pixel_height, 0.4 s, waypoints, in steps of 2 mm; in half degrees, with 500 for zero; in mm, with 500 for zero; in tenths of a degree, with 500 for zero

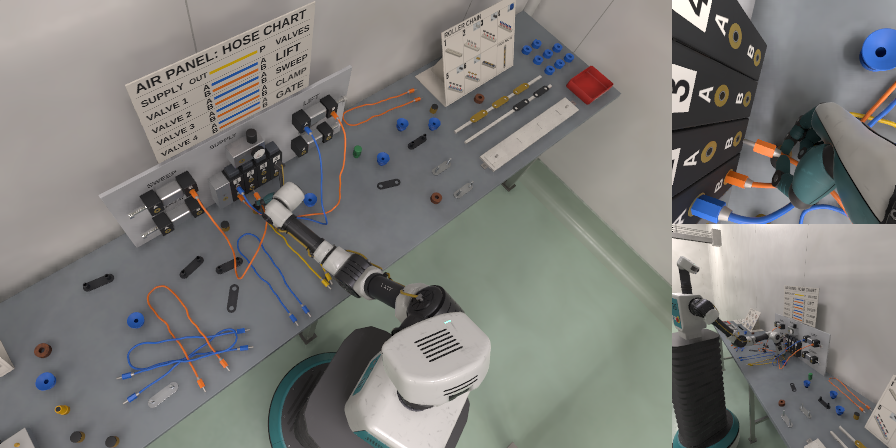R -103 1397 725, -80 60 4, 56 71 44, 0, tips 17 37 107, 19 53 108, 7 45 63, -10 43 56, -22 42 51. Base. Camera 2301, 10 90 43, 99 -11 0

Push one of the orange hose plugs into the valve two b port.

R256200451500500500501t501508496i502492495r500500500l501499500 B500500500
